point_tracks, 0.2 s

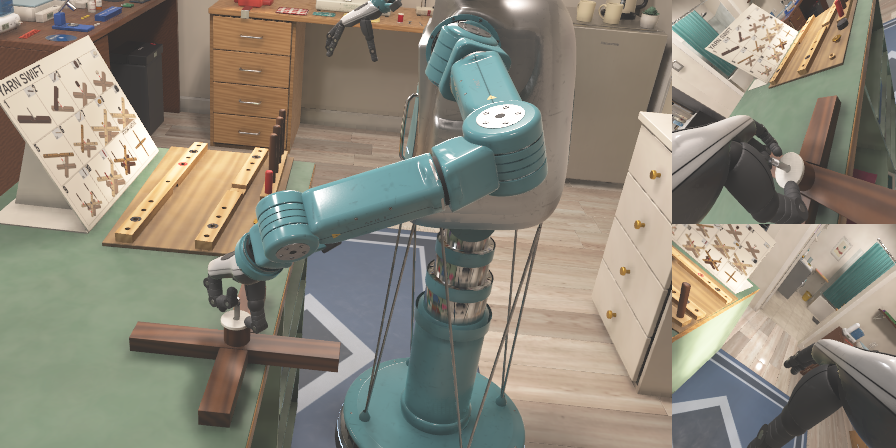R 42 -438 1783, -8 89 46, -98 -15 14, 96, tips 15 -12 123, 21 106 124, 4 106 125. L -143 137 978, -8 89 45, 76 34 -55, 25, tips 16 -19 107, 17 -74 108, 6 -45 65. Base. Camera 1436, 8 -89 -46
0: (355.2, 5.4, 1.728)
1: (373.3, 56.1, 1.775)
2: (329.1, 50.7, 1.791)
3: (0.015, -0.012, 0.123)
4: (0.021, 0.106, 0.124)
5: (0.004, 0.106, 0.125)
10: (235.0, 245.5, 0.925)
11: (245.0, 326.7, 0.966)
12: (223.2, 313.3, 0.991)
13: (0.016, -0.019, 0.107)
14: (0.017, -0.074, 0.108)
15: (0.006, -0.045, 0.065)
base: (0.000, 0.000, 0.000)

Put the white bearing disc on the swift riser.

0: (355.3, 5.4, 1.728)
1: (373.3, 56.0, 1.775)
2: (329.2, 50.6, 1.791)
10: (234.9, 231.9, 0.915)
11: (247.2, 315.6, 0.954)
12: (221.1, 299.8, 0.983)
13: (0.015, -0.012, 0.112)
14: (0.016, -0.081, 0.113)
15: (0.006, -0.044, 0.070)
